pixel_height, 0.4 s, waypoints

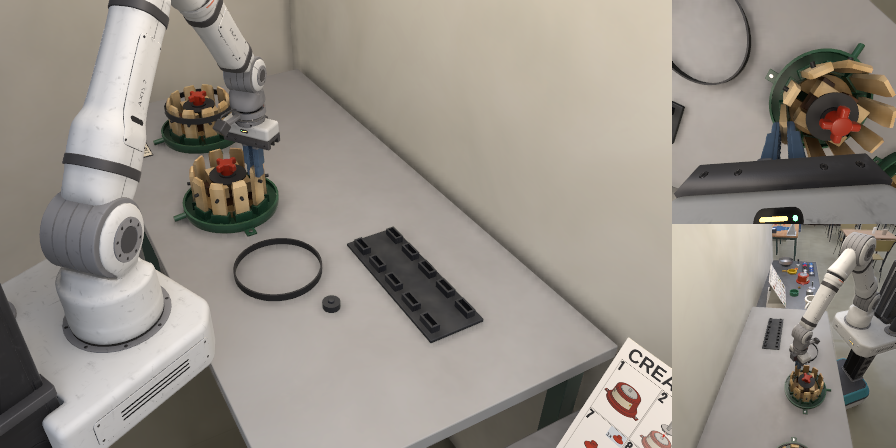R -193 778 1244, 0 100 0, -89 0 46, 8. Base. Camera 896, -1 60 80, 100 2 0

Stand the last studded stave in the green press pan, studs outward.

R255176099501500499510 B500500500
